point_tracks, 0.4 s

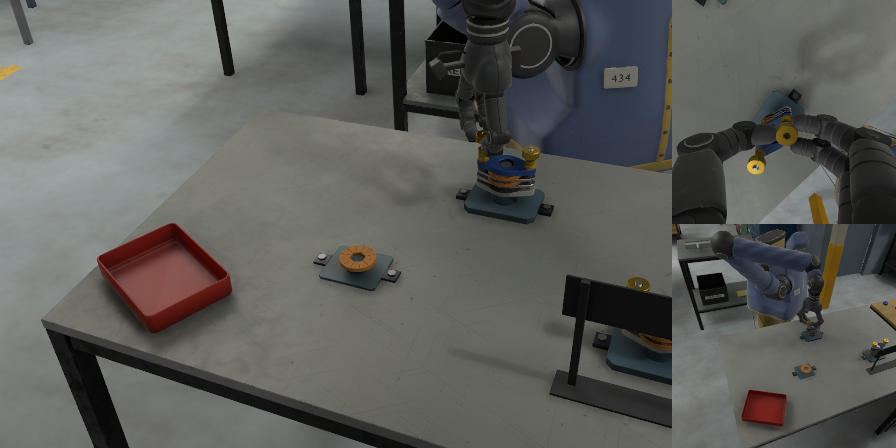R 231 -125 1251, 9 80 59, -14 -58 80, 16, tips 0 -19 158, 15 19 160, -15 18 160. Base. Camera 773, -8 -80 -59
0: (485.5, 71.9, 1.180)
1: (487.0, 148.1, 1.237)
2: (480.5, 136.7, 1.266)
3: (0.000, -0.019, 0.158)
4: (0.015, 0.019, 0.160)
5: (-0.015, 0.018, 0.160)
base: (0.000, 0.000, 0.000)

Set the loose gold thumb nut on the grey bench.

0: (478.4, 75.5, 1.121)
1: (478.2, 152.7, 1.184)
2: (476.2, 145.4, 1.201)
3: (0.000, -0.016, 0.156)
4: (0.015, 0.016, 0.158)
5: (-0.015, 0.014, 0.158)
